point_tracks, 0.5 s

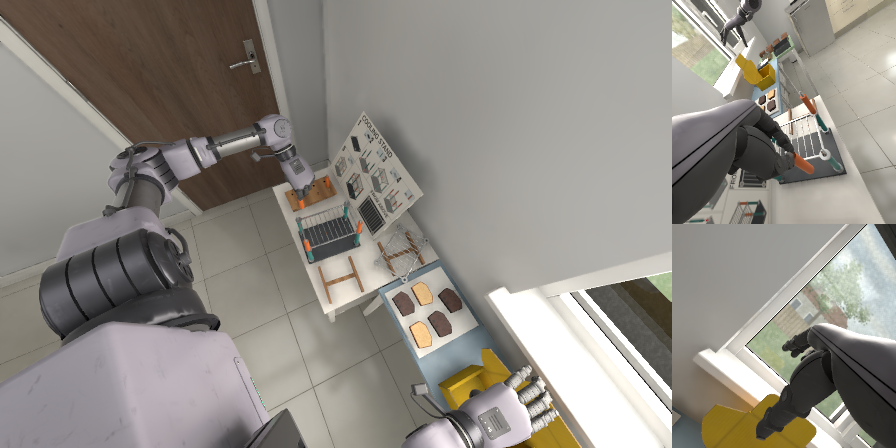R 339 330 500, 65 18 74, 66 -62 -43, 96, tips 15 -12 123, 26 105 124, 5 106 125, -16 106 122, -40 102 103. L -120 -96 818, 1 45 89, -62 -70 36, 0, tips 14 -38 124, 21 -54 125, 5 -44 63, -12 -42 56, -28 -40 51. Base. Head 55 65. Camera 1722, 0 -43 -90
0: (491.1, 407.4, 0.411)
1: (475.7, 394.1, 0.525)
2: (530.0, 375.0, 0.475)
3: (0.015, -0.012, 0.123)
4: (0.026, 0.105, 0.124)
5: (0.005, 0.106, 0.125)
6: (-0.016, 0.106, 0.122)
7: (-0.040, 0.102, 0.103)
10: (293.1, 171.0, 0.711)
11: (297.2, 192.1, 0.821)
12: (300.6, 196.1, 0.814)
13: (0.014, -0.038, 0.124)
14: (0.021, -0.054, 0.125)
15: (0.005, -0.044, 0.063)
16: (-0.012, -0.042, 0.056)
17: (-0.028, -0.040, 0.051)
base: (0.000, 0.000, 0.000)
head: (0.966, 1.127)

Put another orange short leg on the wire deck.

0: (491.0, 407.3, 0.411)
1: (475.7, 394.1, 0.525)
2: (529.9, 375.0, 0.475)
10: (286.5, 180.1, 0.693)
11: (292.1, 200.6, 0.803)
12: (294.2, 205.3, 0.795)
13: (0.017, -0.047, 0.121)
14: (0.020, -0.045, 0.121)
17: (-0.027, -0.039, 0.051)
head: (0.963, 1.127)
